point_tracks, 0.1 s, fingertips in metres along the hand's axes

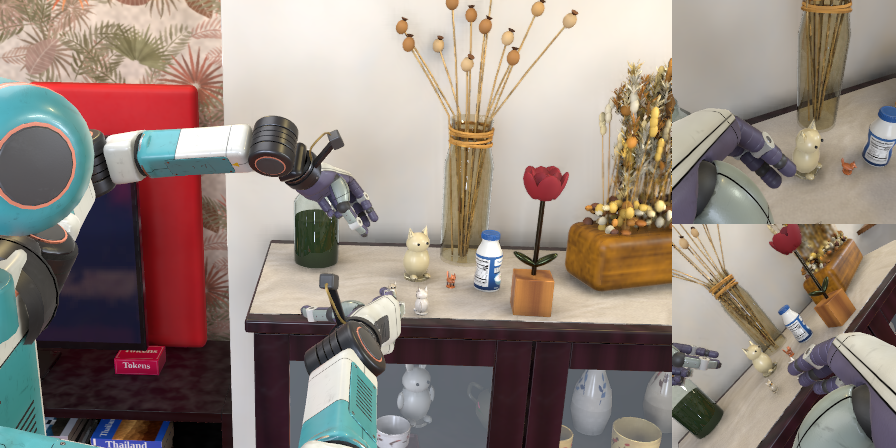R 17 112 1157, -45 -9 89, 89 -13 43, 93, tips 15 -14 120, 21 108 117, 4 109 121, -13 110 118, -28 105 96. L 48 -2 1370, 57 81 14, -21 31 -93, 44, tips 15 -18 122, 24 -77 123, 6 -77 123, -9 -32 78, -18 -32 70. Camera 579, 2 -95 -32
0: (390.0, 318.6, 1.050)
1: (310.8, 309.6, 1.132)
2: (381.7, 295.5, 1.181)
3 thumb: (0.015, -0.014, 0.120)
4 index: (0.021, 0.108, 0.117)
5 middle: (0.004, 0.109, 0.121)
6 ring: (-0.013, 0.110, 0.118)
7 little: (-0.028, 0.105, 0.096)
10: (322.9, 162.6, 1.353)
11: (360.3, 227.7, 1.340)
12: (367.2, 215.8, 1.400)
13 thumb: (0.015, -0.018, 0.122)
14 index: (0.024, -0.077, 0.123)
15 middle: (0.006, -0.077, 0.123)
16 ring: (-0.009, -0.032, 0.078)
17 little: (-0.018, -0.032, 0.070)

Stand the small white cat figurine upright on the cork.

0: (390.3, 318.7, 1.050)
1: (311.0, 309.7, 1.133)
2: (381.9, 295.6, 1.182)
3 thumb: (0.015, -0.015, 0.119)
4 index: (0.021, 0.107, 0.117)
10: (341.6, 183.5, 1.337)
11: (378.8, 250.2, 1.326)
12: (384.5, 236.9, 1.387)
13 thumb: (0.014, -0.018, 0.122)
14 index: (0.024, -0.078, 0.124)
15 middle: (0.006, -0.078, 0.122)
